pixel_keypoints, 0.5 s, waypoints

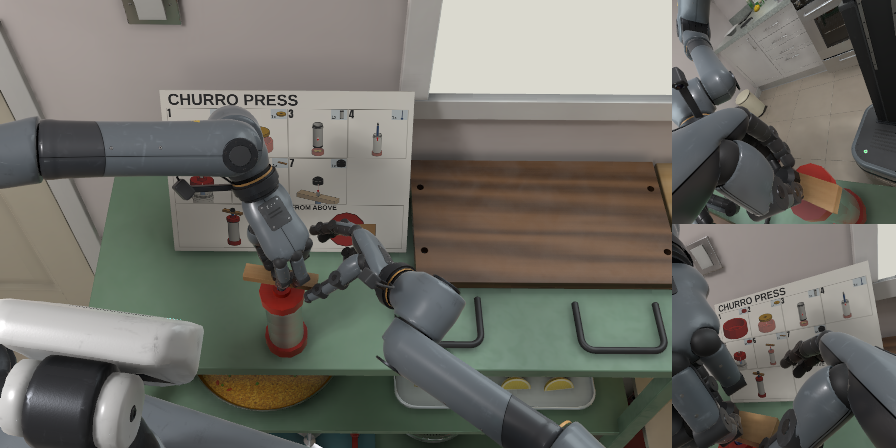R -28 57 1181, -81 23 54, 12 -83 55, 92, tips 17 -10 122, 28 99 125, 6 99 125, -13 40 66. L -84 68 1145, 0 55 83, -61 -66 44, 18, tips 20 -29 123, 25 -63 124, 6 -64 124, -14 -43 56. Base. Camera 1223, 0 -55 -84

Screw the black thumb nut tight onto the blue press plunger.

R548529500476602502486511499t500505501m500500500r500500499 L436501500436561497447575504t497481494i500508498m500510496r500500500 B500500500
